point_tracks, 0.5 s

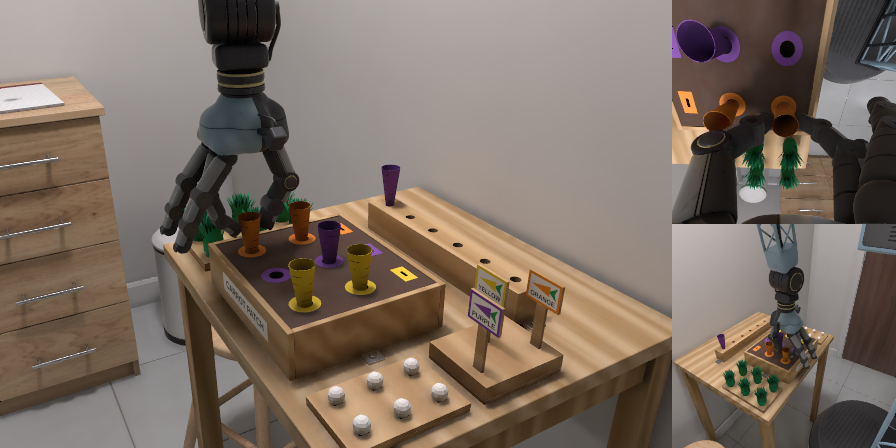R -121 -9 875, 0 91 41, -86 21 -46, 25, tips 0 -24 176, 30 106 171, 0 24 178, -30 105 171. Camera 472, 0 -91 -42
0: (243.4, 133.3, 0.826)
1: (263.3, 213.4, 0.886)
2: (233.6, 220.0, 0.865)
3: (0.000, -0.024, 0.176)
4: (0.030, 0.106, 0.171)
5: (0.000, 0.024, 0.178)
6: (-0.030, 0.105, 0.171)

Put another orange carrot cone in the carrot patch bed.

0: (243.3, 133.9, 0.826)
1: (265.5, 213.4, 0.888)
2: (231.3, 221.0, 0.864)
3: (0.000, -0.029, 0.176)
4: (0.030, 0.106, 0.170)
5: (0.000, 0.028, 0.178)
